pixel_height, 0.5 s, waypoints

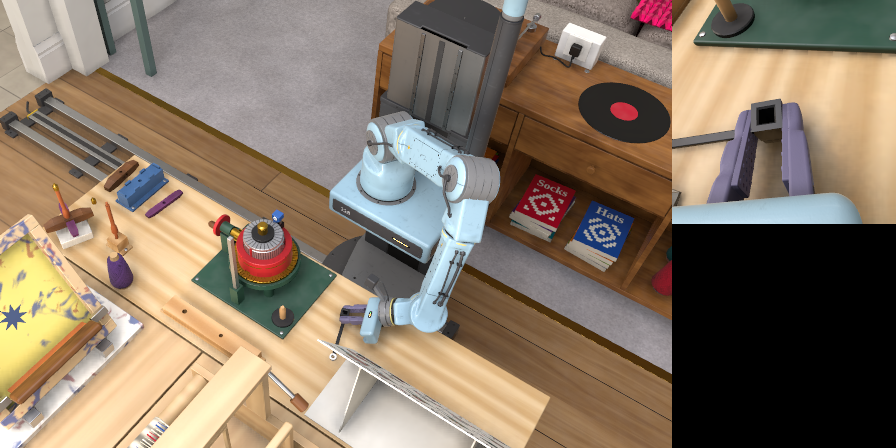R 84 1401 881, -90 38 23, 25 1 97, 20. Base. Camera 1423, 3 77 63, 100 -4 0

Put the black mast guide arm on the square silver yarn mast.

R330281135448527532481 B500500500
